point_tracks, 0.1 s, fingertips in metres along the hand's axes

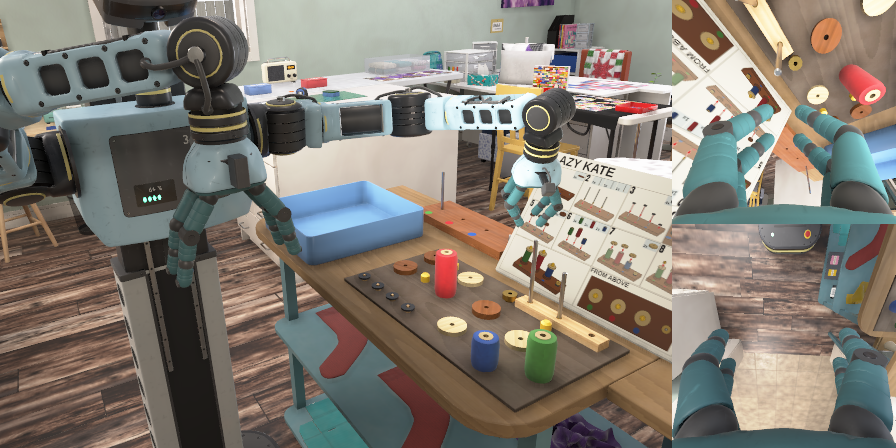R -115 33 613, 4 93 37, 85 -23 48, 112, tips 19 -66 131, 19 66 131, -19 66 131, -19 -66 131. L 378 -18 1054, 6 79 61, -100 0 9, 22, tips 18 19 131, 19 -19 131, -19 -19 131, -19 19 131. Base. Camera 1408, -5 -93 -37
0: (221.1, 149.6, 0.568)
1: (177.2, 267.9, 0.582)
2: (285.5, 238.1, 0.645)
3 thumb: (0.019, -0.066, 0.131)
4 index: (0.019, 0.066, 0.131)
5 middle: (-0.019, 0.066, 0.131)
6 ring: (-0.019, -0.066, 0.131)
10: (537.7, 161.0, 0.981)
11: (516.3, 213.7, 1.056)
12: (538.2, 213.6, 1.052)
13 thumb: (0.018, 0.019, 0.131)
14 index: (0.019, -0.019, 0.131)
15 middle: (-0.019, -0.019, 0.131)
16 ring: (-0.019, 0.019, 0.131)
base: (0.000, 0.000, 0.000)

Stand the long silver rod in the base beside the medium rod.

0: (220.7, 149.4, 0.569)
1: (177.1, 267.7, 0.582)
2: (285.3, 237.7, 0.645)
10: (545.9, 166.0, 0.953)
11: (524.2, 220.0, 1.027)
12: (546.9, 219.8, 1.023)
16 ring: (-0.019, 0.018, 0.131)
